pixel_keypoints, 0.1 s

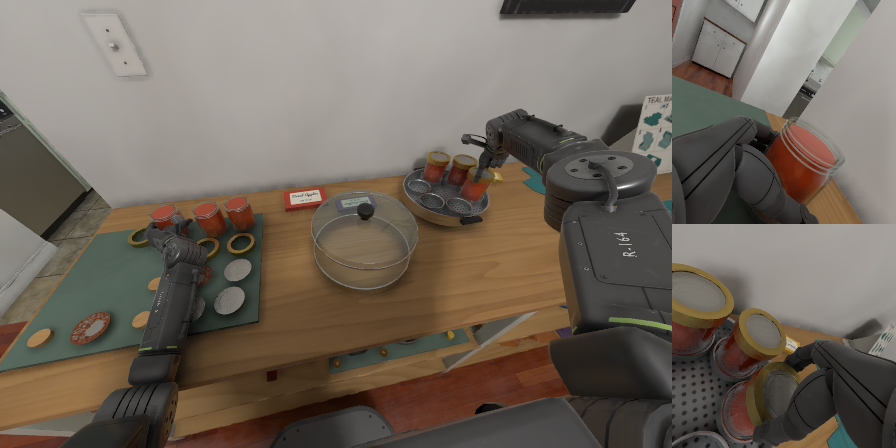R 458 -159 711, 4 72 69, 60 -57 56, 67, tips 14 0 105, 20 79 105, 5 81 105, -8 36 47, -19 35 43. L -483 -2 654, -20 -46 86, 98 -15 15, 81, tips 12 10 103, 17 -89 104, 3 -89 106, -11 -90 102, -24 -88 86. Base. Head -11 45. Camera 1280, 0 -71 -71

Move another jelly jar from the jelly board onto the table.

R660368498640432504645416494t500499500i500499500m500499500r500500500l501499501 L314531499352494498318502501t500490502i500505501m500505500r500505500l500504502 B500500500
